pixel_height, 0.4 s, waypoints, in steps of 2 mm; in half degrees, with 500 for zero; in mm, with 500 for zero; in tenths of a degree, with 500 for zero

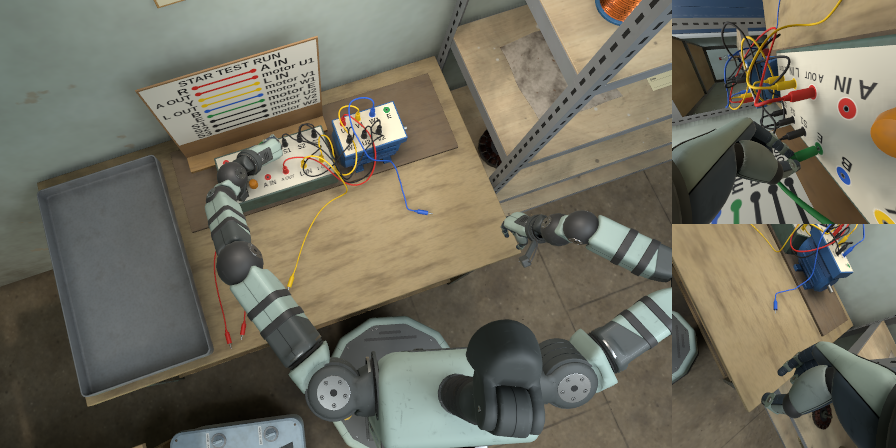R 439 1296 276, 18 95 -27, -55 33 77, 17, tips 13 18 105, 13 60 106, 5 36 62, -8 34 55. L -183 1312 541, -18 70 69, -97 1 -26, 0, tips 12 -31 104, 14 -47 105, 5 -37 55, -8 -35 49. Base. Camera 2268, 0 97 24, 100 0 0

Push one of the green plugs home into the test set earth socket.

R512239486500500500499t500500500i500500500m500500500r500500500 L267145471499500500500t502488496i502512495m500499498r500499499 B500500500
